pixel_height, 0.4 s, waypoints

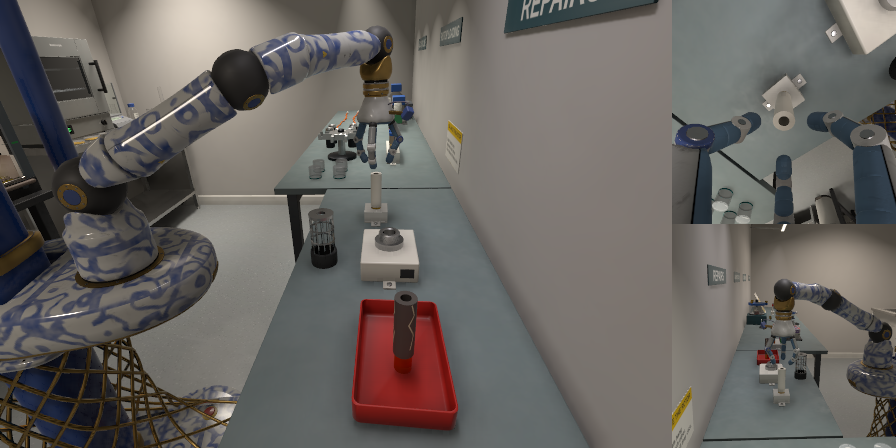R 88 226 818, 0 100 -1, -97 0 -25, 54, tips 0 -35 147, 30 17 147, -30 17 146. Camera 388, -2 44 90, 100 5 0

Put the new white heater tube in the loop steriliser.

R376184095500500500501t500500500i500500500m500500500
